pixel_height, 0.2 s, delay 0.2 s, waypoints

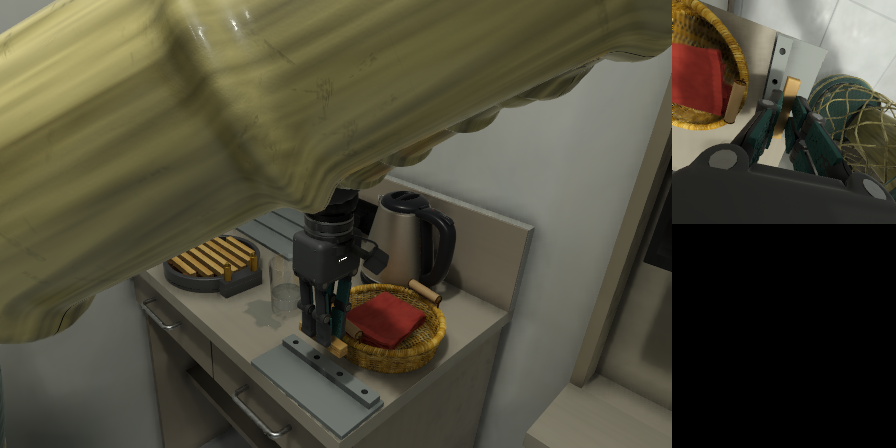R 4 415 563, 0 100 -1, -70 -1 -71, 15. Base. Camera 528, 2 42 91, 100 -5 0

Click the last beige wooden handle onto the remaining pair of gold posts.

R298275141500448500485 B500500499
